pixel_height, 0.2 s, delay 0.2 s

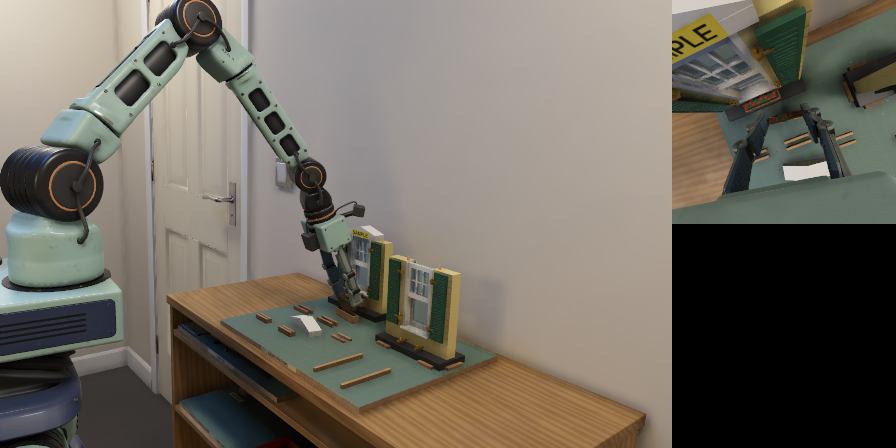R 34 378 1210, 32 93 19, 51 0 -86, 59. Base. Camera 451, 1 18 98, 100 -3 0

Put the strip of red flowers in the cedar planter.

R345292071500499500498 B500500500
